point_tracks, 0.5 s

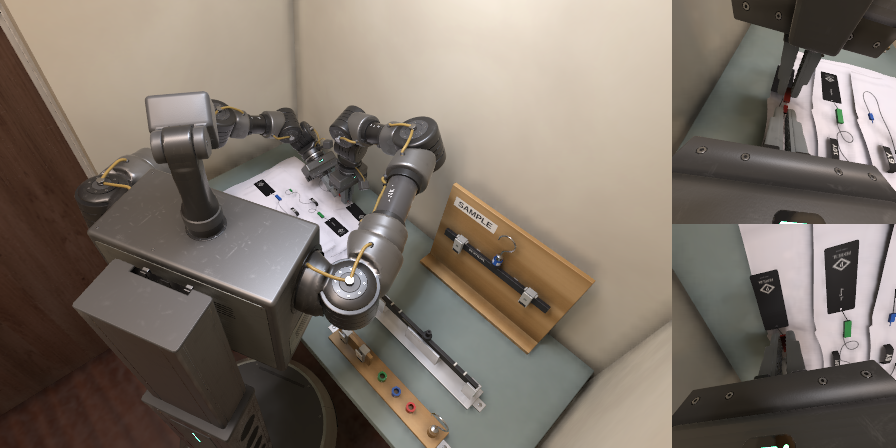R 33 -80 1320, -4 64 77, -76 48 -44, 8. L 2 -101 1351, 53 85 1, -76 48 -44, 5. Base. Camera 1005, 3 -64 -77
0: (348.1, 168.8, 1.228)
1: (348.9, 195.2, 1.326)
2: (342.2, 199.3, 1.314)
10: (315.3, 158.9, 1.350)
11: (332.6, 192.8, 1.345)
12: (338.6, 189.2, 1.356)
base: (0.000, 0.000, 0.000)

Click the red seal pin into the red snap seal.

0: (348.0, 168.7, 1.228)
1: (347.8, 195.6, 1.325)
2: (343.0, 198.6, 1.316)
10: (316.9, 160.2, 1.346)
11: (334.9, 193.9, 1.342)
12: (339.7, 191.0, 1.351)
